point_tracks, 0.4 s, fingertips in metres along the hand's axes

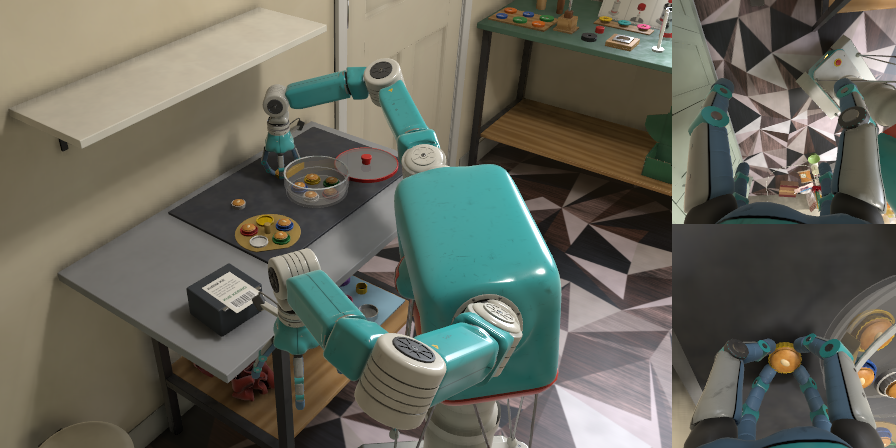R -152 -146 2048, 1 82 58, 11 57 -81, 32, tips 0 -21 123, 23 0 123, 0 24 123, -22 0 123. L -64 252 1272, 0 82 58, -8 -58 81, 126, tips 0 73 123, 73 0 123, 0 -73 123, -73 0 123. Base. Camera 1081, 0 -82 -57
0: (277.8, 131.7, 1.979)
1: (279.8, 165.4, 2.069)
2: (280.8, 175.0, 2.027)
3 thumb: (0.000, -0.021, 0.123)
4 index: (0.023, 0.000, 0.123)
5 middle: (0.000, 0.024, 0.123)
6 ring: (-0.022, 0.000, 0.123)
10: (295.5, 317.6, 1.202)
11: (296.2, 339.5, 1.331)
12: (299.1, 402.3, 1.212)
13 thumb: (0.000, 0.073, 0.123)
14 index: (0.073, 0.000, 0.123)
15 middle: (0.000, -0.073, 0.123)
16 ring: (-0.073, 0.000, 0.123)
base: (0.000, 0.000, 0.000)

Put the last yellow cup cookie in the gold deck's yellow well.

0: (276.4, 115.1, 1.942)
1: (278.6, 151.5, 2.027)
2: (279.3, 158.2, 1.997)
3 thumb: (0.000, -0.016, 0.121)
4 index: (0.017, 0.000, 0.121)
5 middle: (0.000, 0.018, 0.121)
6 ring: (-0.017, 0.000, 0.121)
10: (295.6, 317.6, 1.202)
11: (296.2, 339.6, 1.331)
12: (299.1, 402.3, 1.212)
